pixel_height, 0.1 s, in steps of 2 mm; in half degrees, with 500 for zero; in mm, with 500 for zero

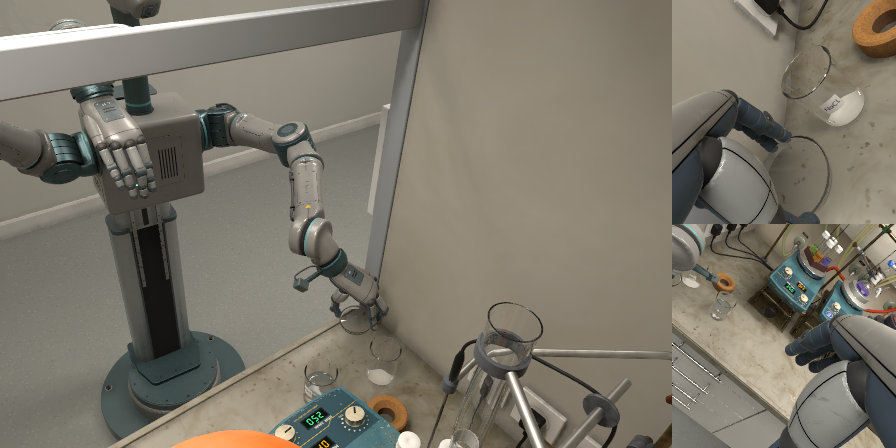R -313 496 783, 0 100 0, 71 0 -71, 93, tips 15 -10 122, 21 103 119, 4 105 123, -13 105 119, -28 101 98. L 113 810 777, 7 99 11, -95 3 30, 66, tips 14 -7 122, 24 -87 123, 6 -88 123, -8 -29 65, -17 -31 56. Camera 1784, 5 59 81, 100 -8 0

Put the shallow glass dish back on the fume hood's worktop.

R131174644500500500500 L362326473496484504485t501488499i499504500m500508499r500500499l501500501
